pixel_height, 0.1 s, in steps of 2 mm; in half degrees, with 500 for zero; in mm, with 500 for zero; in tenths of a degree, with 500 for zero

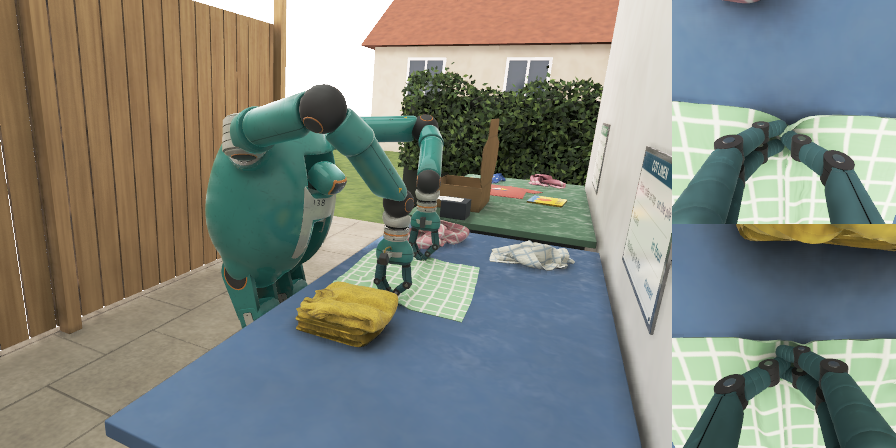R 156 455 1040, 1 100 0, -91 1 41, 0, tips 0 -1 143, 12 0 144, -12 -2 145. L 290 453 1347, 2 100 0, 91 -2 -42, 0, tips 0 5 146, 12 -5 146, -12 -7 147. Base. Camera 1290, 1 26 97, 100 -4 0

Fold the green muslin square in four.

R391291423t500517489i500486491m500484490 L422253422501500500500t500475485i500518491m500519491
